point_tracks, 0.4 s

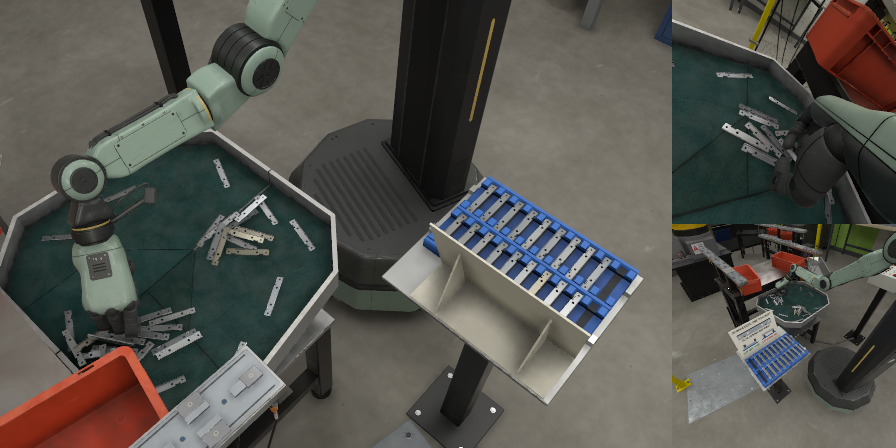R -348 159 1101, 1 60 80, 24 77 -59, 6, tips 22 39 129, 24 74 130, 8 52 89, -13 48 80. Base. Camera 1010, -1 -58 -81
0: (113.4, 277.6, 1.005)
1: (133.1, 308.4, 1.109)
2: (133.9, 321.1, 1.094)
3: (0.022, 0.039, 0.129)
4: (0.024, 0.074, 0.130)
5: (0.008, 0.052, 0.089)
6: (-0.013, 0.048, 0.080)
base: (0.000, 0.000, 0.000)

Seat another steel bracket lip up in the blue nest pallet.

0: (130.4, 281.8, 1.033)
1: (147.7, 312.1, 1.135)
2: (150.3, 324.1, 1.120)
3: (0.022, 0.038, 0.129)
4: (0.024, 0.074, 0.131)
